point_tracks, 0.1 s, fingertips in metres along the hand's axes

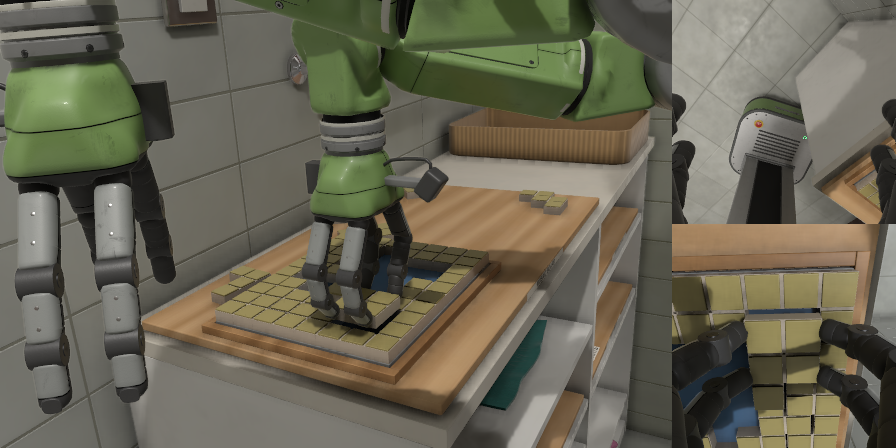R 28 72 632, 7 95 32, -54 31 -79, 46, tips 19 -31 146, 18 31 146, -18 31 146, -18 -31 146. L -131 54 383, 8 95 31, -14 -30 94, 126, tips 18 74 147, 18 -74 147, -18 -74 147, -18 74 147. Base. Camera 330, -8 -95 -31
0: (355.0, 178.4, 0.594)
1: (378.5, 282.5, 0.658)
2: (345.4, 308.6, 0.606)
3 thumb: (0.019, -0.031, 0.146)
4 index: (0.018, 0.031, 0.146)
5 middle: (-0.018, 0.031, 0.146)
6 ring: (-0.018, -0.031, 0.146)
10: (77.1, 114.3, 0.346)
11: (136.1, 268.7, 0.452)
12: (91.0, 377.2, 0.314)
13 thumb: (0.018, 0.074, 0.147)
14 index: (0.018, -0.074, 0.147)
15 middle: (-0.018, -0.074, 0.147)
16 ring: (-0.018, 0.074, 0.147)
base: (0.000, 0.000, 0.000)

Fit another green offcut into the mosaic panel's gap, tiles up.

0: (355.5, 183.2, 0.596)
1: (375.4, 289.3, 0.654)
2: (349.8, 309.7, 0.614)
3 thumb: (0.019, -0.016, 0.143)
4 index: (0.018, 0.009, 0.141)
5 middle: (-0.018, 0.010, 0.140)
6 ring: (-0.018, -0.010, 0.141)
10: (76.7, 114.6, 0.346)
11: (135.8, 268.9, 0.452)
12: (90.5, 377.4, 0.314)
